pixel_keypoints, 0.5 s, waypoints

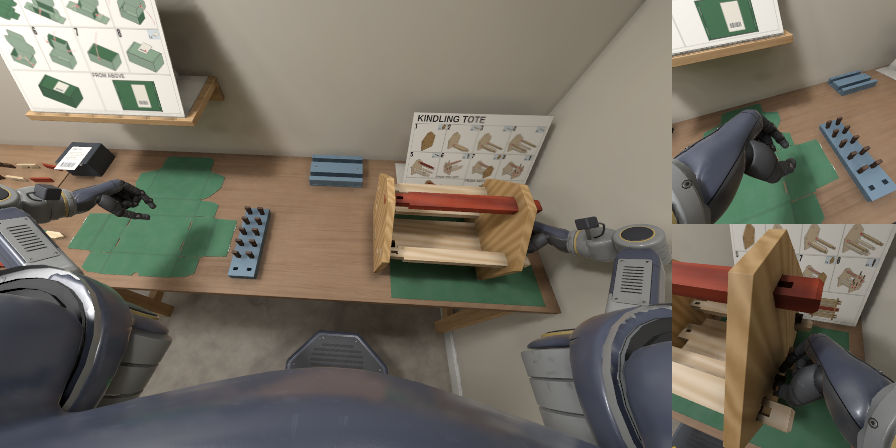R 469 65 676, -59 53 61, 8 -72 69, 5, tips 15 32 124, 16 62 125, 7 44 74, -10 40 66, -21 39 60. L -490 -36 634, 50 46 74, -6 87 -50, 9, tips 15 -30 125, 15 -63 126, 6 -44 75, -10 -40 66, -22 -39 60. Base. Head 4 60. Camera 1604, 0 -50 -87

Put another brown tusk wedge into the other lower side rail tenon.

R716499500669541496665526504t500499500i499501500m499500500l501501500 L255438500309485500314471500t500500500i500500500m500500500r500500500l500500500 B500500500 E499500
